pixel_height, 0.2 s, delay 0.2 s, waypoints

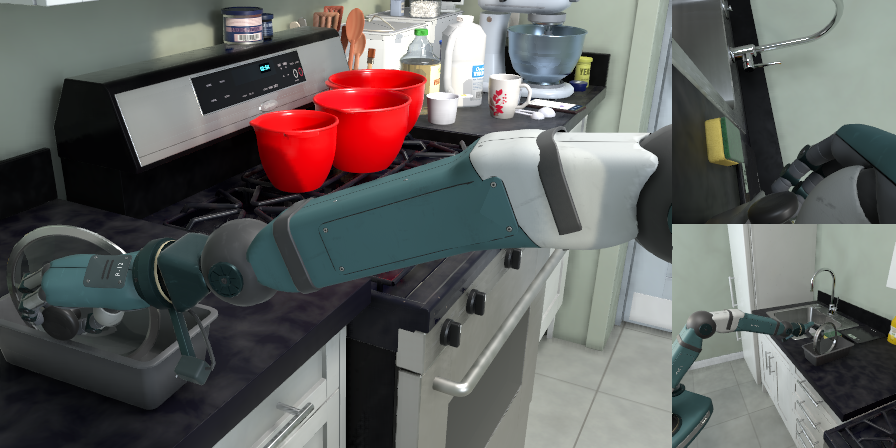R -276 378 650, -46 70 55, -88 -44 -18, 24, tips 18 33 124, 22 76 125, 4 67 125. Camera 471, 0 39 92, 100 0 0

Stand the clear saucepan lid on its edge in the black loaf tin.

R067319093500501501485t499503499i500498500m500500500
